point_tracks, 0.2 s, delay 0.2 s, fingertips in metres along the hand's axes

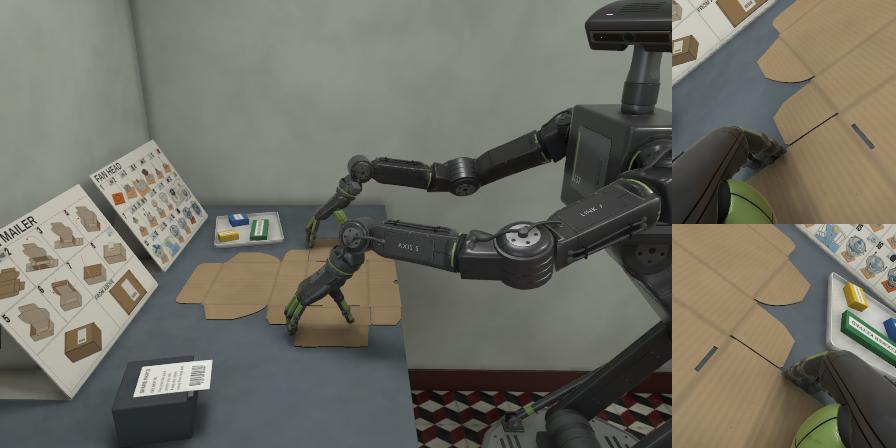R -12 49 1485, 13 94 31, -99 11 8, 96, tips 15 -12 123, 21 106 124, 5 107 126, -13 107 122, -28 105 102. L -30 202 1091, 14 90 41, 99 -11 -9, 96, tips 15 12 123, 21 -106 124, 6 -105 126, -13 -107 122, -28 -105 102. Base. Camera 605, -2 -93 -36
0: (325.1, 199.9, 1.448)
1: (351.1, 238.1, 1.481)
2: (310.7, 242.4, 1.490)
3 thumb: (0.015, -0.012, 0.123)
4 index: (0.021, 0.106, 0.124)
5 middle: (0.005, 0.107, 0.126)
6 ring: (-0.013, 0.107, 0.122)
7 little: (-0.028, 0.105, 0.102)
10: (311.7, 270.1, 1.042)
11: (348.1, 317.2, 1.086)
12: (293.3, 322.2, 1.097)
13 thumb: (0.015, 0.012, 0.123)
14 index: (0.021, -0.106, 0.124)
15 middle: (0.006, -0.105, 0.126)
16 ring: (-0.013, -0.107, 0.122)
17 little: (-0.028, -0.105, 0.102)
base: (0.000, 0.000, 0.000)

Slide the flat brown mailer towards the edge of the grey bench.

0: (323.8, 201.8, 1.451)
1: (350.7, 239.4, 1.482)
2: (310.4, 244.7, 1.492)
3 thumb: (0.015, -0.011, 0.124)
5 middle: (0.005, 0.100, 0.127)
6 ring: (-0.013, 0.106, 0.122)
10: (309.8, 272.9, 1.043)
11: (347.6, 319.0, 1.087)
12: (293.1, 325.1, 1.099)
15 middle: (0.005, -0.099, 0.126)
base: (-0.018, 0.000, 0.000)
